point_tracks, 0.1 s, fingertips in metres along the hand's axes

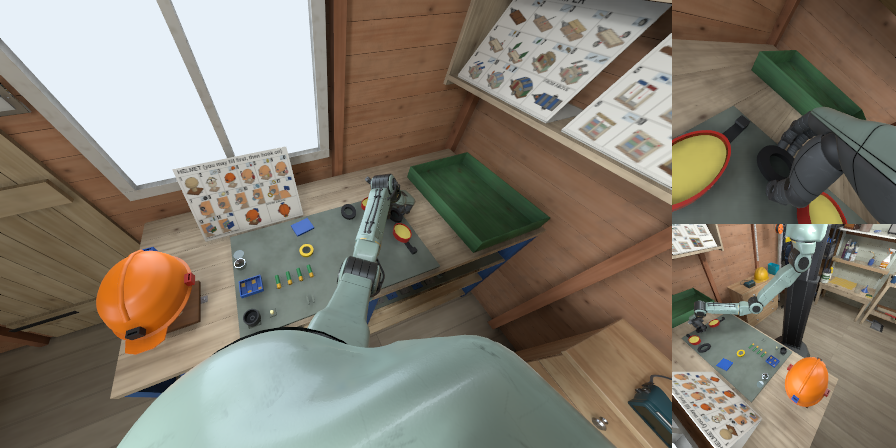R 260 -48 984, 0 62 78, 88 -37 29, 52, tips 20 20 149, 31 91 150, 8 91 150, -14 51 68. Base. Head -36 52. Camera 780, 0 -62 -78
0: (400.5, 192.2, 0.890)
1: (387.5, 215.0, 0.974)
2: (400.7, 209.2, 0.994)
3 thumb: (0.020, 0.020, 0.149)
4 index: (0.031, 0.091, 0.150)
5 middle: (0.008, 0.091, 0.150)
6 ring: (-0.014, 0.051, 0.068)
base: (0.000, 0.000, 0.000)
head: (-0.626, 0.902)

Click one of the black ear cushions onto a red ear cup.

0: (402.0, 190.1, 0.872)
1: (389.9, 212.9, 0.957)
2: (400.9, 208.3, 0.974)
3 thumb: (0.020, 0.023, 0.149)
4 index: (0.031, 0.089, 0.150)
5 middle: (0.008, 0.089, 0.150)
6 ring: (-0.014, 0.050, 0.070)
head: (-0.623, 0.902)
